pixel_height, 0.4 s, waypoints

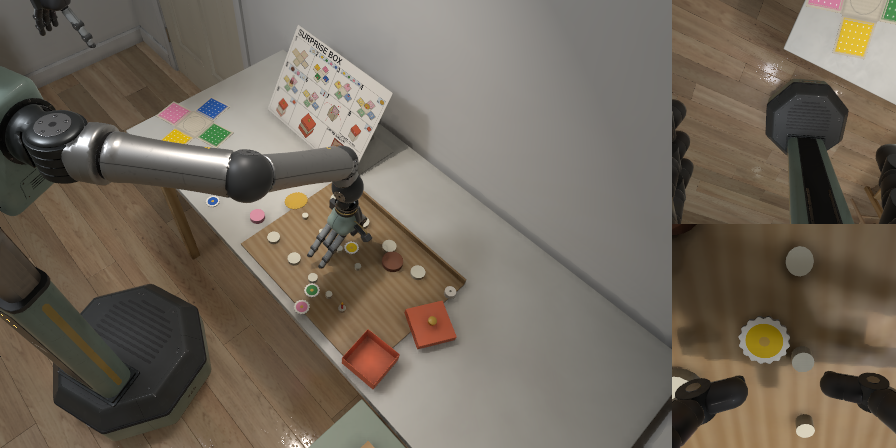R 34 1206 793, -1 100 0, -75 -1 -67, 45, tips 0 -32 129, 23 103 129, 0 30 130, -23 103 129. L -702 855 1214, 0 100 0, 88 0 -47, 126, tips 0 76 145, 23 -74 147, 0 -74 147, -23 -74 147. Base. Camera 1252, 1 82 58, 100 -1 0

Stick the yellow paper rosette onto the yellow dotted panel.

R345243035500500499499t500500500i500500500m500500500r500500500 L067033396 B500500500
